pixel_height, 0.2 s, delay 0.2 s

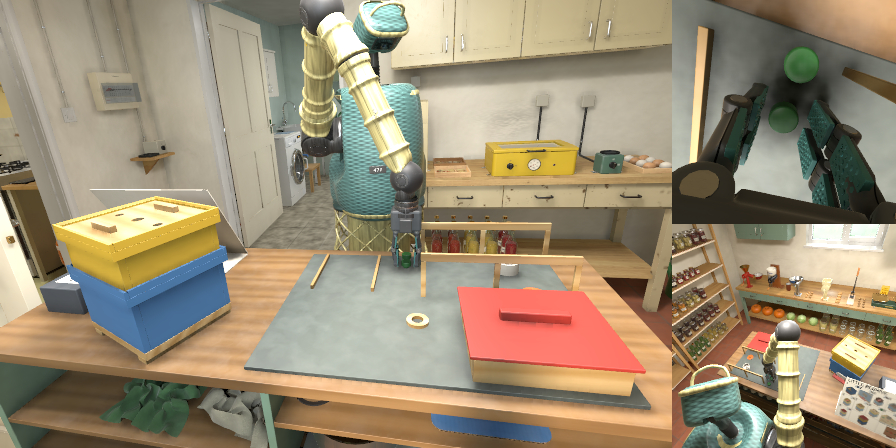R 167 457 954, -1 100 0, 98 1 -21, 42. Base. Camera 497, -2 34 94, 100 7 0

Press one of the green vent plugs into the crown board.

R405257039500500500473 B500500500
